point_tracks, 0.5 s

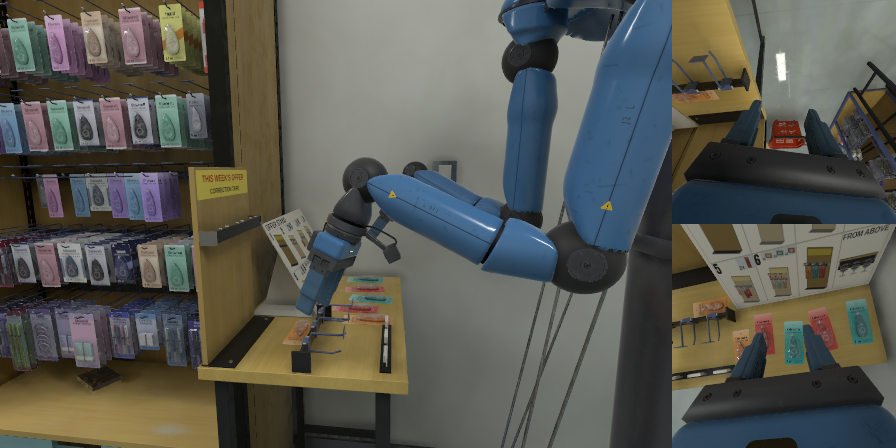R 111 33 1133, -55 81 20, 15 -15 98, 52. L -36 133 635, -38 91 15, -38 0 -93, 61. Base. Camera 410, -2 -99 -14
0: (393.9, 201.8, 1.109)
1: (370.4, 235.8, 1.098)
2: (371.7, 231.8, 1.168)
10: (340.4, 236.9, 0.617)
11: (303.2, 304.7, 0.597)
12: (323.4, 295.8, 0.673)
base: (0.000, 0.000, 0.000)

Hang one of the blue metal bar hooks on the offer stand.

0: (393.9, 201.9, 1.109)
1: (370.5, 235.9, 1.098)
2: (371.7, 231.8, 1.168)
10: (344.6, 234.9, 0.648)
11: (298.3, 286.5, 0.659)
12: (331.0, 299.3, 0.676)
